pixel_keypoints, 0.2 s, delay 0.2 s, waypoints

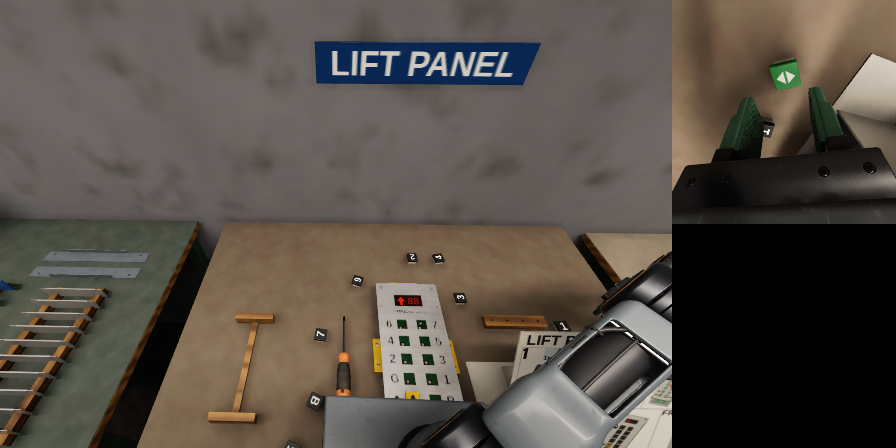R 684 233 728, 0 70 72, 47 63 -61, 46. Base. Camera 758, 0 -70 -72

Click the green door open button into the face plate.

R804612535755631531782664532 B500500500
